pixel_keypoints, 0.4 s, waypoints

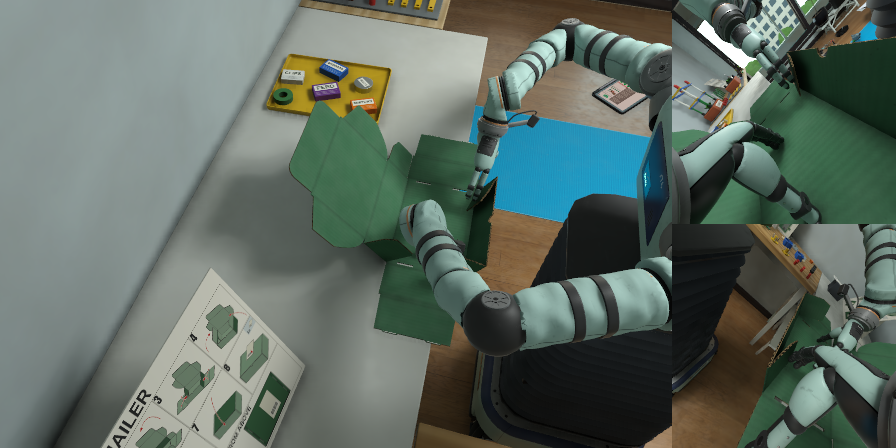R 331 -105 1286, 5 49 87, -43 80 -43, 81, tips 13 -19 99, 18 98 99, 3 99 100. L 195 24 1232, 0 57 82, -24 80 -55, 81, tips 13 11 103, 18 -89 104, 4 -90 105. Base. Camera 1812, 1 -60 -80

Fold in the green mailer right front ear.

R645368508642392507629442507t500500500i500500500m500501501 L594469507584545506590494504t500499501i500500500m499499501 B500500500
